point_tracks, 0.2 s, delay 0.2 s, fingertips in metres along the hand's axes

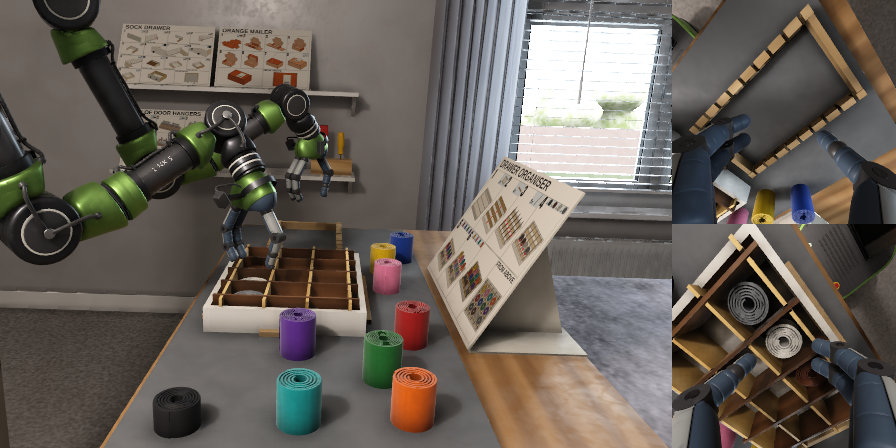R -149 57 1056, -3 97 25, -82 -17 54, 60, tips 0 -39 146, 12 38 147, -12 37 147. L -64 -78 1463, -3 97 24, 73 -14 67, 72, tips 0 45 146, 12 -44 147, -12 -44 147. Base. Camera 415, 4 -97 -24
0: (252.5, 189.3, 1.026)
1: (269.4, 259.0, 1.034)
2: (236.3, 250.3, 1.078)
3 thumb: (0.000, -0.039, 0.146)
4 index: (0.012, 0.038, 0.147)
5 middle: (-0.012, 0.037, 0.147)
10: (310.5, 143.8, 1.435)
11: (323.1, 190.0, 1.494)
12: (295.1, 193.8, 1.432)
13 thumb: (0.000, 0.045, 0.146)
14 index: (0.012, -0.044, 0.147)
15 middle: (-0.012, -0.044, 0.147)
base: (0.000, 0.000, 0.000)

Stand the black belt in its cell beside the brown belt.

0: (248.9, 180.9, 1.014)
1: (271.6, 254.3, 1.016)
2: (221.7, 239.7, 1.074)
3 thumb: (0.000, -0.060, 0.146)
4 index: (0.012, 0.059, 0.147)
5 middle: (-0.012, 0.059, 0.147)
10: (310.5, 143.8, 1.434)
11: (323.1, 189.9, 1.494)
12: (295.0, 193.8, 1.432)
14 index: (0.012, -0.045, 0.147)
15 middle: (-0.012, -0.045, 0.147)
